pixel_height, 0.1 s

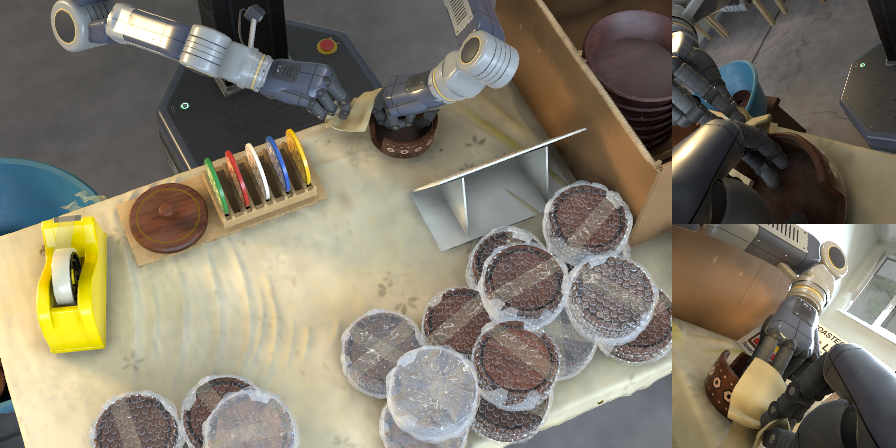R -15 1356 1011, 59 79 -14, 75 -61 -26, 0, tips 16 35 124, 25 45 124, 7 46 125, -10 43 55, -22 42 50. L 93 1383 1006, 0 100 0, 96 0 -27, 38, tips 16 -27 123, 20 -86 125, 4 -74 125, -10 -37 59, -21 -37 55. Camera 1408, -2 86 51, 100 2 0

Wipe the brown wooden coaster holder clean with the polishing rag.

R341108052t501516495i497495498m498492496r500500500l500500500 L407120024500500500521t497522503i502498501m501501501r500500501l501500500
